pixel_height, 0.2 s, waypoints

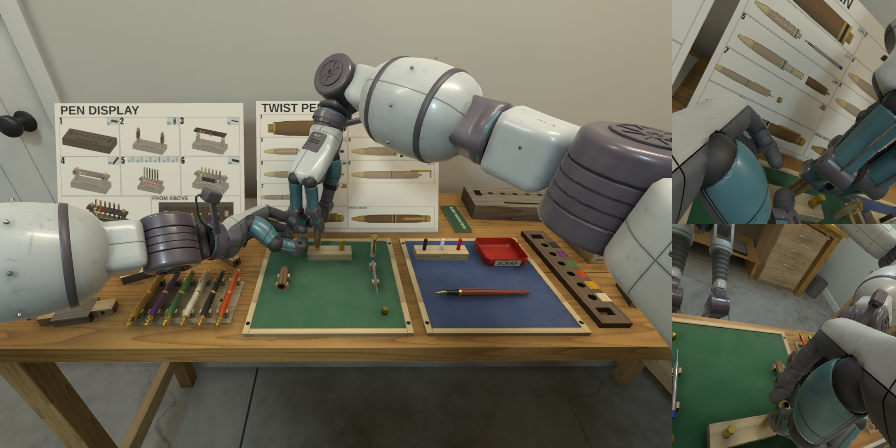R -35 327 538, 1 100 -1, -58 0 -82, 4, tips 22 45 153, 33 69 154, 8 69 154. L -59 376 541, 91 40 7, 12 -10 -99, 13, tips 24 -34 134, 26 -81 136, 8 -54 93. Base. Head 0 32. Camera 421, 0 53 84, 100 0 0

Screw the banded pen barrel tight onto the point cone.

R317217094500500500496t501510497i499495498m500495498 L306237045500500500501t500500500i500501500m500500499 B500500500 E500500
